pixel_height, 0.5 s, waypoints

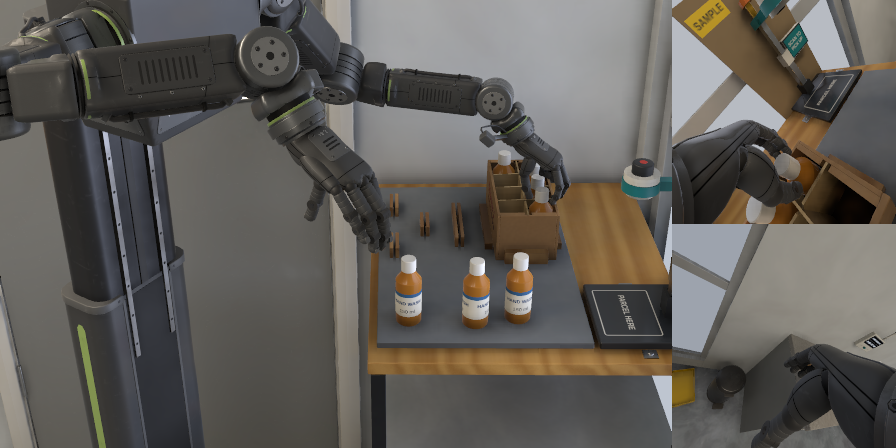R -5 575 1012, 0 100 0, 82 0 -57, 81, tips 13 -10 103, 18 89 104, 3 90 105, -11 90 102, -24 88 86. L 353 916 1702, 1 100 -2, -92 2 38, 32, tips 12 -17 104, 20 -62 105, 5 -61 105, -9 -35 48, -18 -34 44. Base. Camera 1044, -2 49 87, 100 3 0

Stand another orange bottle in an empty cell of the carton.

R346224469500500500500 L541186152500500500502t500501500i500499500m500499500r500501505l500501506
